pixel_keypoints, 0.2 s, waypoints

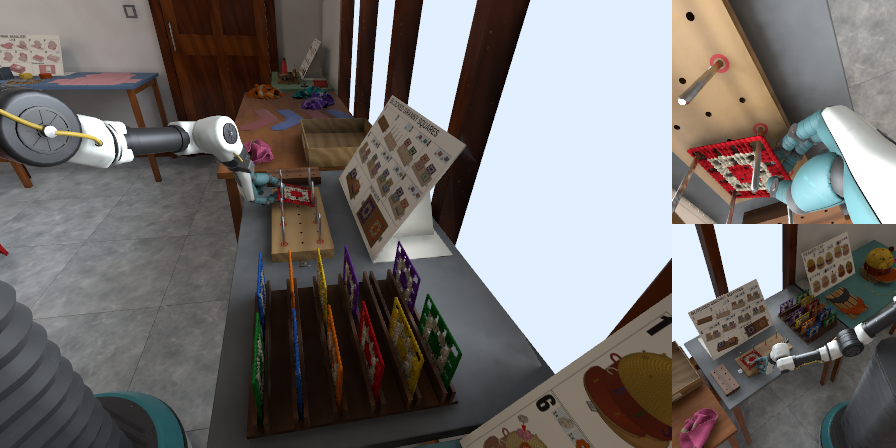R -155 -90 836, 68 2 73, -42 83 37, 11, tips 15 34 125, 24 60 125, 6 60 125, -10 40 64, -21 39 58. Base. Camera 445, 3 -83 -56

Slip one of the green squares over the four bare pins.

R399439496440446503437456499t500501500i500499500m500499500r500500501l500500501 B499500500
